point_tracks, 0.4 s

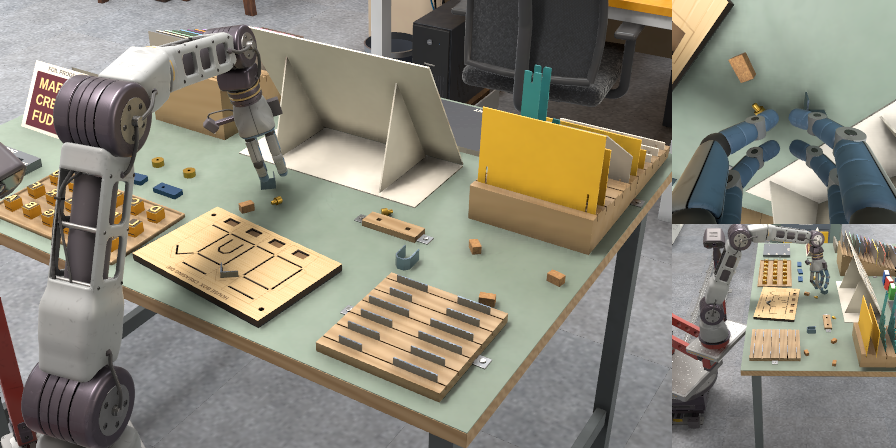R -121 -104 1810, 26 81 53, -17 -50 85, 9, tips 18 -12 146, 18 13 146, -18 13 147, -18 -13 147. Base. Camera 1758, -3 -85 -53
0: (251.2, 112.4, 1.747)
1: (271.7, 171.3, 1.798)
2: (269.9, 164.3, 1.823)
3: (0.018, -0.012, 0.146)
4: (0.018, 0.013, 0.146)
5: (-0.018, 0.013, 0.147)
6: (-0.018, -0.013, 0.147)
base: (0.000, 0.000, 0.000)

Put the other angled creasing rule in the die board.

0: (254.5, 109.4, 1.775)
1: (274.9, 167.1, 1.827)
2: (272.8, 160.1, 1.852)
4: (0.018, 0.012, 0.146)
